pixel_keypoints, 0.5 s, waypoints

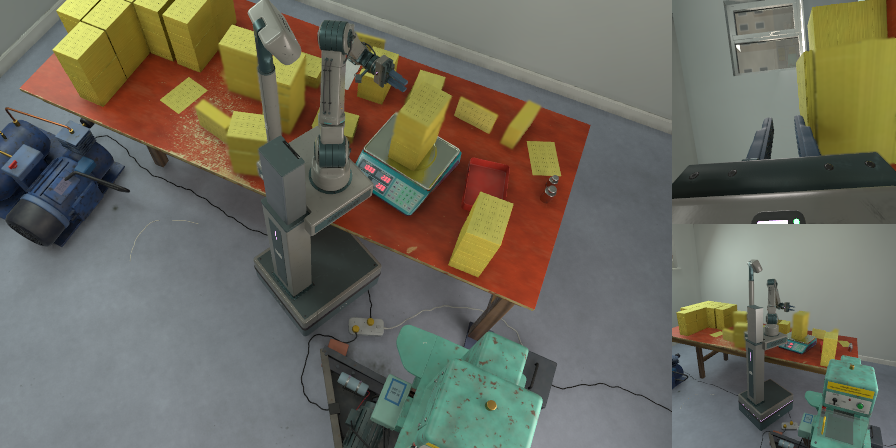R 247 -510 1969, 74 61 -28, -3 45 89, 26. Base. Camera 1940, 3 -46 -89

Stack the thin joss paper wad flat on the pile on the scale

R539245482566264481564277481 B500500500
